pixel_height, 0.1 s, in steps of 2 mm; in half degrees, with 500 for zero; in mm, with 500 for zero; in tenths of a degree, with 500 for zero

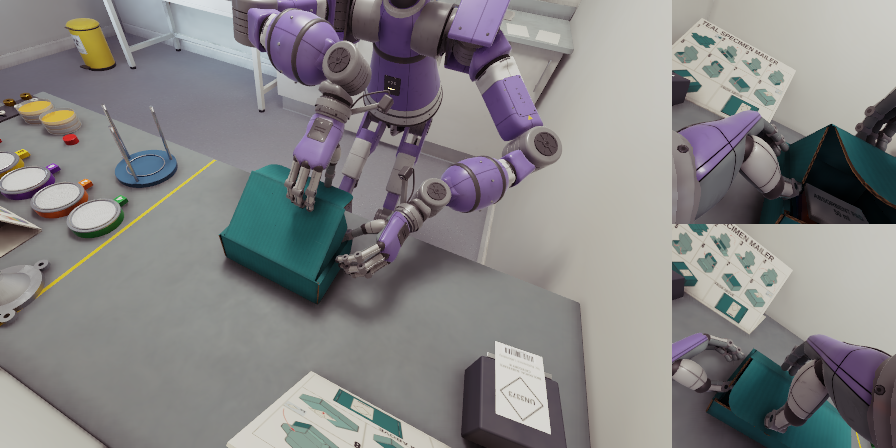R -4 405 448, -3 100 -6, -45 -7 -89, 66, tips 15 5 124, 21 87 125, 4 87 125, -13 88 122. L 52 491 378, -91 41 -6, 1 18 98, 46, tips 18 -16 124, 21 -76 126, 4 -77 125, -13 -77 121. Base. Camera 1378, 6 74 67, 100 -8 0

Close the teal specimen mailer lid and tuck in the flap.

R315198480487500507503t500498500i500500500m500500500r500500500 L342250442500499500497t495496500i500500500m500500500r500500500 B500500500
